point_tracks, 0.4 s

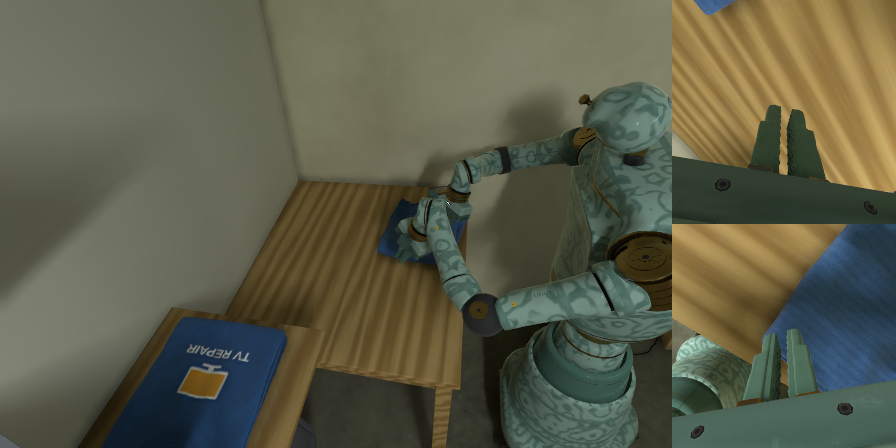R 332 20 1303, -19 81 56, -49 -57 65, 8. L 193 97 1234, -26 60 76, 45 77 -46, 8. Base. Camera 1042, -12 -76 -64
0: (454.7, 197.0, 1.236)
1: (444.1, 231.9, 1.294)
2: (438.2, 226.7, 1.312)
10: (416.8, 232.2, 1.143)
11: (402.8, 259.7, 1.228)
12: (397.9, 252.1, 1.240)
base: (0.000, 0.000, 0.000)

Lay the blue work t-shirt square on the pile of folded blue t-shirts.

0: (450.8, 192.7, 1.250)
1: (440.7, 226.5, 1.314)
2: (433.0, 220.7, 1.331)
10: (419.9, 235.7, 1.128)
11: (405.6, 263.4, 1.213)
12: (398.4, 255.2, 1.224)
